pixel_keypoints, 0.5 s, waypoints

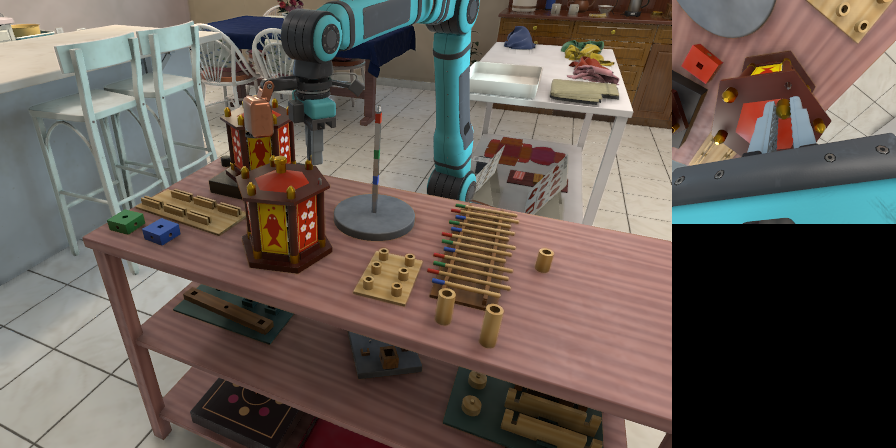R -42 -135 912, 0 86 51, 40 47 -79, 16. Camera 1336, 0 -86 -51

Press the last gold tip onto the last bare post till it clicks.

R481326508481411501484416515
